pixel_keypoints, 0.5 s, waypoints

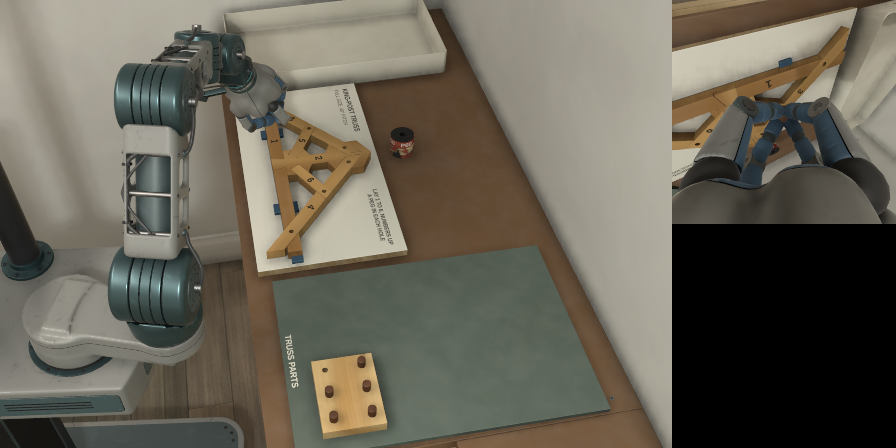R -127 -222 1572, 27 26 93, 62 -79 4, 7, tips 0 -13 156, 13 0 157, 0 13 157, -14 0 157. Base. Camera 1115, -2 -68 -73

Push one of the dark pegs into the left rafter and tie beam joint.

R422228565427298549434290553t500519488i470503479m500469478r529503480 B500500500
